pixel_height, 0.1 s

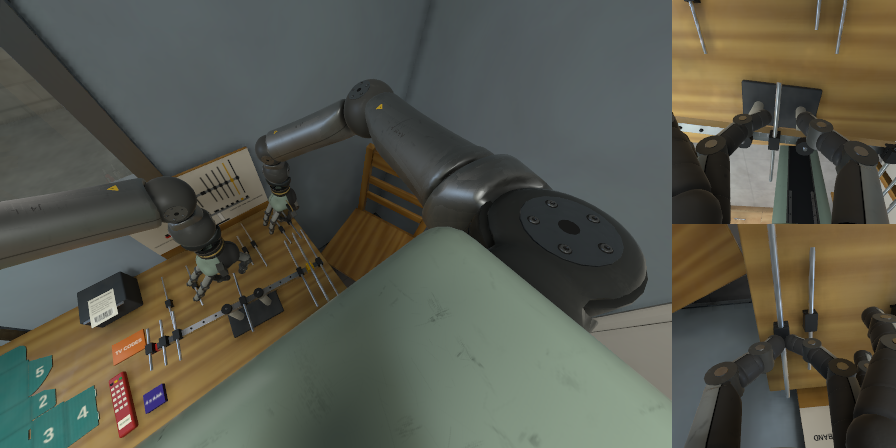R -182 696 476, -4 100 -3, -81 -5 -59, 0, tips 0 -8 144, 23 77 145, 0 8 147, -23 79 145. L -282 596 220, -4 100 -3, 85 5 52, 23, tips 0 21 145, 23 -103 129, 0 -20 147, -23 -98 133. Base. Camera 760, 0 84 54, 100 0 0

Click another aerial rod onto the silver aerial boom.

R286216064t500517490i500500500m500472483r500500499 L231257154500497500501t500501500i500500500m500500500r500498498 B500500500
